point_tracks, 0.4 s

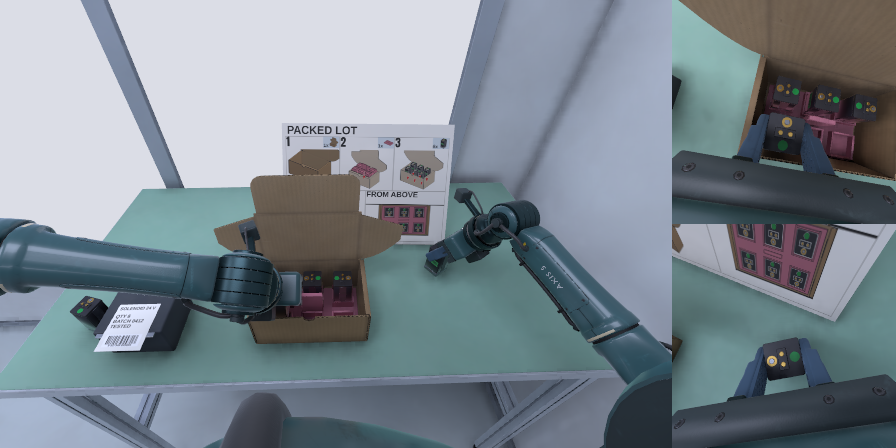R 239 64 698, -31 35 89, 82 -38 43, 38. L -110 126 544, -2 28 96, 100 0 2, 38. Base. Camera 570, 0 -75 -67
0: (474.8, 234.6, 0.591)
1: (429.3, 256.1, 0.685)
2: (445.8, 245.6, 0.710)
10: (259.6, 287.4, 0.429)
11: (290.4, 292.3, 0.544)
12: (258.5, 292.6, 0.543)
base: (0.000, 0.000, 0.000)

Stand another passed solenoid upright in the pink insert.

0: (474.4, 235.3, 0.593)
1: (430.5, 255.7, 0.689)
2: (444.2, 246.9, 0.709)
10: (263.4, 302.9, 0.453)
11: (289.5, 304.4, 0.569)
12: (264.1, 304.7, 0.568)
